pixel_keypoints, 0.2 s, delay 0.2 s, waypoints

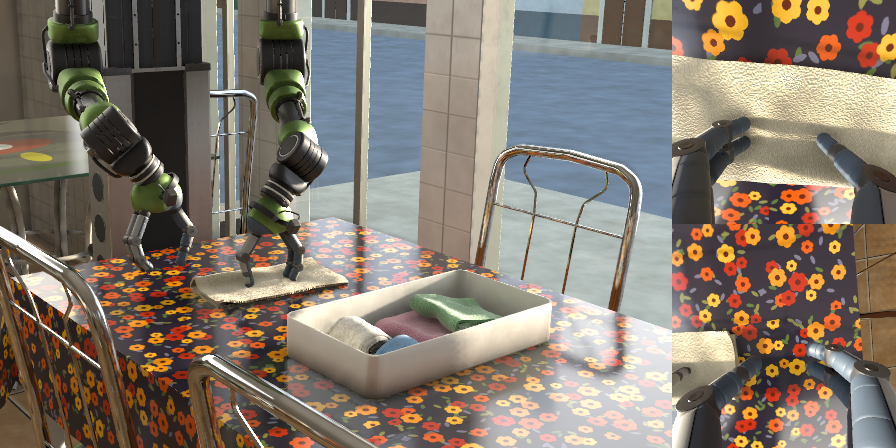R -300 63 1708, 8 99 12, -82 13 -55, 48, tips 0 -33 145, 12 32 146, -12 32 147. L -126 98 1881, -2 96 27, -83 14 -55, 72, tips 0 45 146, 12 -44 147, -12 -44 147. Base. Camera 1391, 2 -96 -26

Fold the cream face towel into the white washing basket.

R321451500343548499310557501t500499500i500500500 L434487500418581503449572497t500493500i500507500m500507500 B500500500
